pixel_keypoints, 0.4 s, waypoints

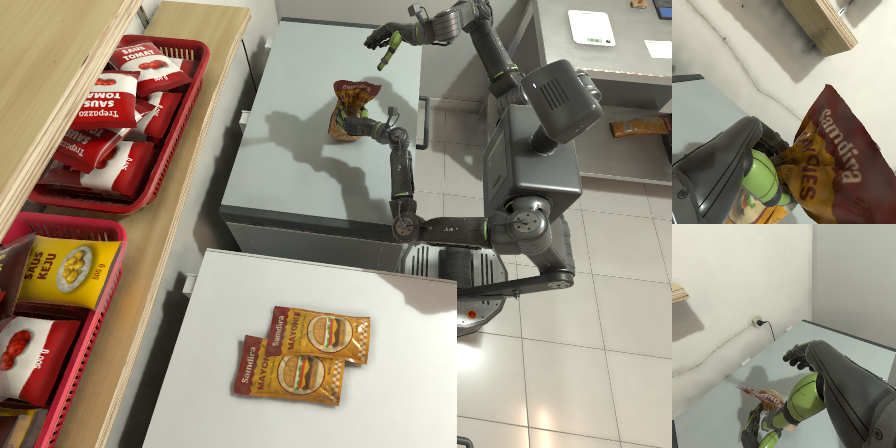R 114 -499 1144, -66 52 54, -31 -84 44, 88, tips 15 -5 125, 21 98 125, 4 98 125, -12 99 122, -28 99 105. L 37 -399 1311, -32 -78 53, 95 -28 16, 41, tips 7 -5 123, 22 -59 128, 4 -62 127, -12 -73 122, -27 -88 109. Camera 1177, -1 -46 -89

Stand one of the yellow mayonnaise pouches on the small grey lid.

R568197499545266497531227501t500500500i501501500m500500500r500500500l500501500 L522357498516319497503324499t508482500i499513496m500507498r500502499l499497499
